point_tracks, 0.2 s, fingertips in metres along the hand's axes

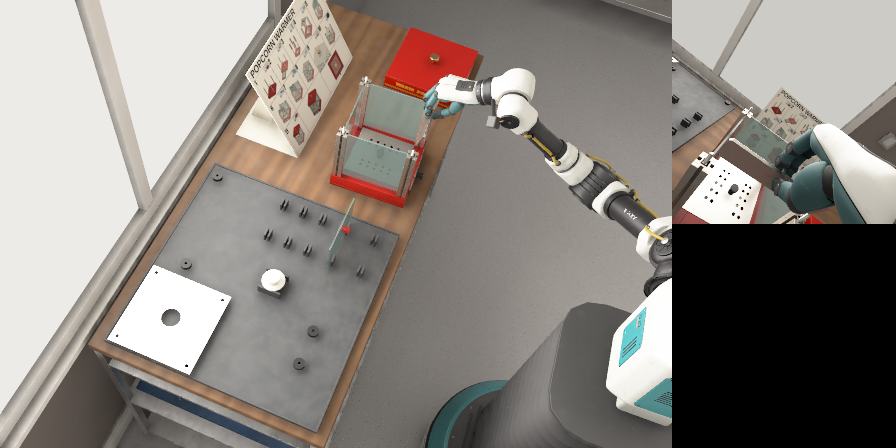R 235 -270 1704, -40 37 84, -86 -48 -19, 0, tips 16 39 123, 24 53 125, 7 53 125, -10 43 56, -22 42 50. Base. Camera 1583, 8 -51 -86
0: (458.1, 86.0, 1.603)
1: (434.8, 114.4, 1.706)
2: (428.0, 110.2, 1.702)
3 thumb: (0.016, 0.039, 0.123)
4 index: (0.024, 0.053, 0.125)
5 middle: (0.007, 0.053, 0.125)
6 ring: (-0.010, 0.043, 0.056)
7 little: (-0.022, 0.042, 0.050)
base: (0.000, 0.000, 0.000)

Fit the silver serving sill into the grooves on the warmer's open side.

0: (457.4, 86.6, 1.605)
1: (434.1, 114.6, 1.708)
2: (427.3, 110.5, 1.704)
3 thumb: (0.018, 0.057, 0.116)
4 index: (0.022, 0.044, 0.121)
5 middle: (0.006, 0.044, 0.120)
6 ring: (-0.010, 0.043, 0.055)
